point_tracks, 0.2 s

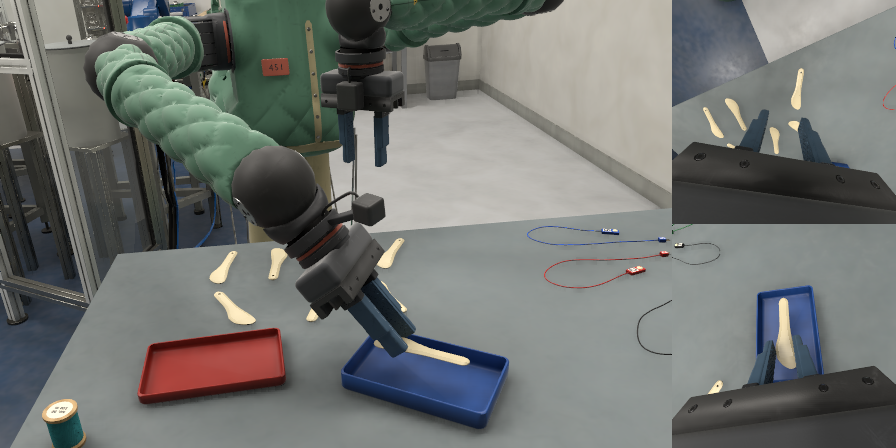R 68 121 658, 64 76 9, -35 39 -85, 25. L 42 -101 894, 6 91 41, 86 16 -48, 42. Camera 430, -5 -91 -40
0: (326.5, 250.0, 0.647)
1: (402.6, 323.0, 0.677)
2: (391.5, 345.8, 0.639)
10: (360.3, 72.0, 0.845)
11: (382.6, 156.7, 0.879)
12: (345.3, 152.2, 0.909)

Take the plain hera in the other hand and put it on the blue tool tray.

0: (326.1, 250.2, 0.648)
1: (399.2, 329.1, 0.667)
2: (394.2, 339.2, 0.650)
10: (359.5, 72.4, 0.845)
11: (382.0, 157.1, 0.878)
12: (344.6, 152.7, 0.909)
